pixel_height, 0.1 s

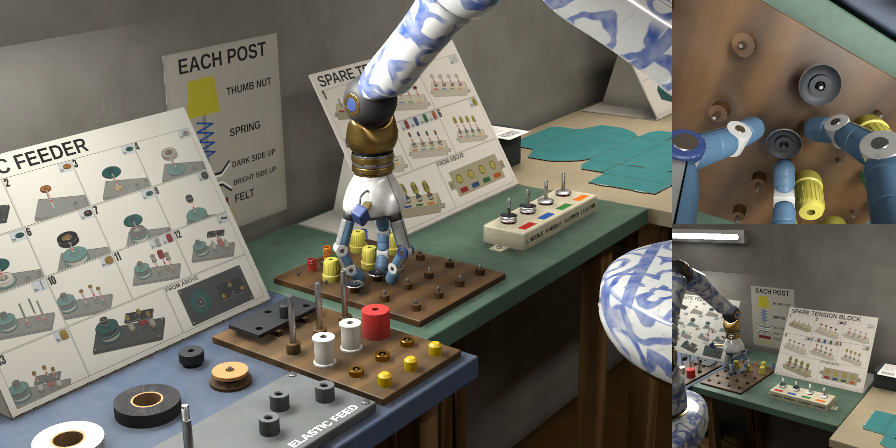R 37 557 1409, 1 100 0, -72 1 69, 36, tips 0 -26 147, 22 13 146, -22 13 147. Base. Camera 582, -1 32 95, 100 4 0

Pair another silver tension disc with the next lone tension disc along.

R377269026500500500496t500504500i498498500m503498500 B500500500
